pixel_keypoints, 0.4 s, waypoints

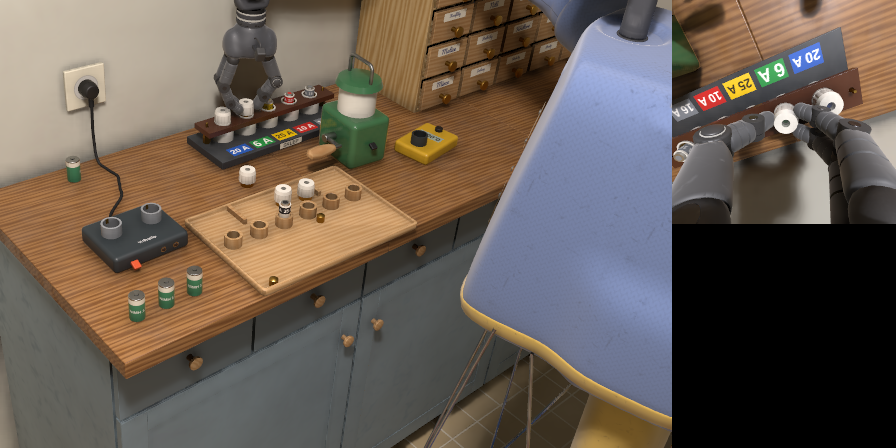R -189 -260 1856, -10 82 57, -95 9 -29, 22, tips 0 -23 176, 15 21 178, -15 23 177. Camera 1817, 9 -82 -57

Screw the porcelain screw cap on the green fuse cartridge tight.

R413238500417320494405314505t500515494i500488495m500489496
